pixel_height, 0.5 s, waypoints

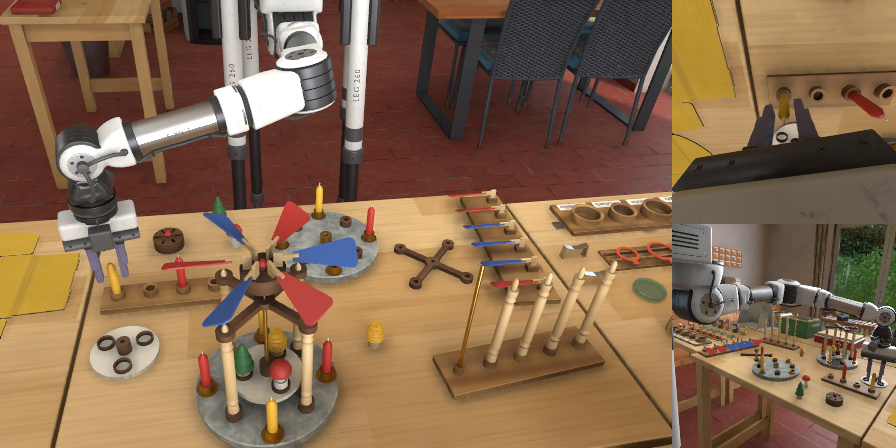R -347 632 698, 0 100 0, 92 0 38, 28. Base. Camera 703, 3 59 80, 100 -5 0

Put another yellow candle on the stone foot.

R111271070500500500481 B500500500
